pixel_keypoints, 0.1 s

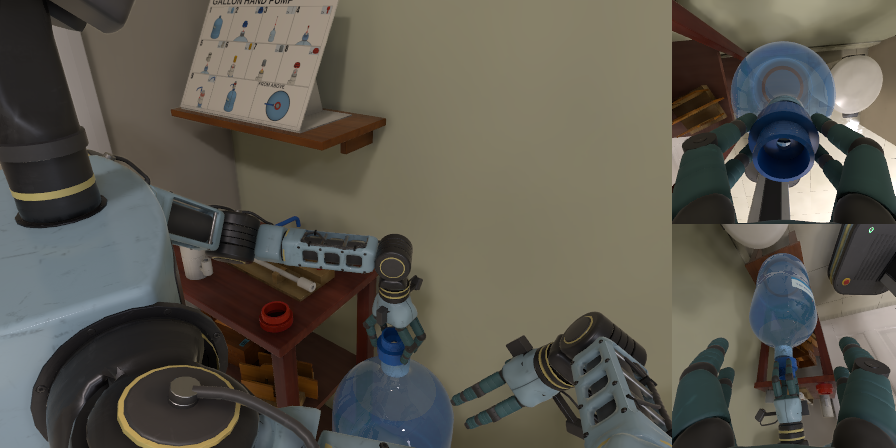R 254 270 685, -30 54 79, -83 26 -49, 112, tips 19 -66 131, 19 66 131, -19 66 131, -19 -66 131. L 122 251 890, 7 86 50, 73 29 -61, 53, tips 19 34 130, 19 -35 131, -19 -36 131, -19 37 131. Base. Camera 1453, -1 -89 -46

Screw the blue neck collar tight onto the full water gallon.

R706718500 L554617502569690510546672500t500479495i500533490m500533491r500466491 B500500500
